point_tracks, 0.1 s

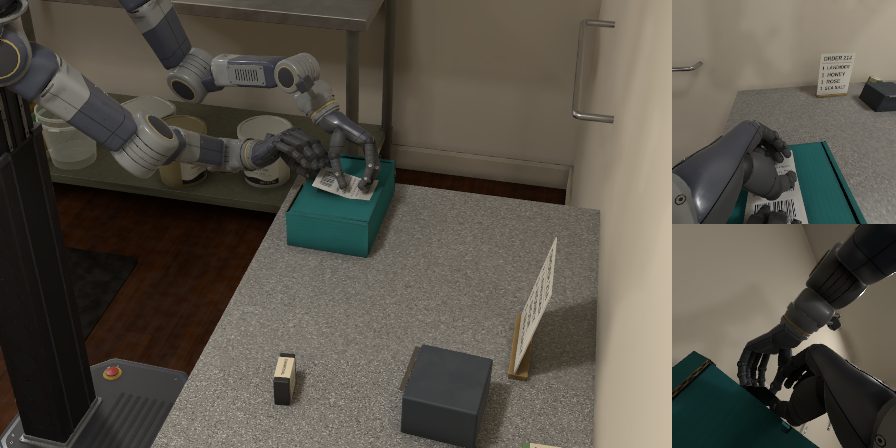R -30 -109 1784, 76 57 -31, 30 -73 -62, 22, tips 16 25 125, 21 61 126, 4 62 125, -13 63 121, -28 64 110. L 31 -79 1750, -3 100 -2, -100 -3 9, 20, tips 15 -29 124, 21 -64 125, 4 -64 125, -12 -64 121, -28 -67 109. Base. Camera 1031, 0 -82 -57
0: (273.1, 131.8, 1.821)
1: (316.1, 174.2, 1.797)
2: (322.4, 157.4, 1.771)
3: (0.016, 0.025, 0.125)
4: (0.021, 0.061, 0.126)
5: (0.004, 0.062, 0.125)
6: (-0.013, 0.063, 0.121)
7: (-0.028, 0.064, 0.110)
10: (353.6, 117.5, 1.753)
11: (341.0, 180.9, 1.752)
12: (362.0, 181.5, 1.749)
13: (0.015, -0.029, 0.124)
14: (0.021, -0.064, 0.125)
15: (0.004, -0.064, 0.125)
16: (-0.012, -0.064, 0.121)
17: (-0.028, -0.067, 0.109)
base: (0.000, 0.000, 0.000)

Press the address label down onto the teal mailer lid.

0: (265.4, 131.3, 1.826)
1: (308.0, 174.3, 1.802)
2: (314.8, 155.8, 1.774)
3: (0.014, 0.020, 0.125)
7: (-0.028, 0.064, 0.109)
10: (354.5, 122.4, 1.758)
11: (341.0, 185.4, 1.757)
12: (361.8, 186.3, 1.754)
16: (-0.015, -0.075, 0.124)
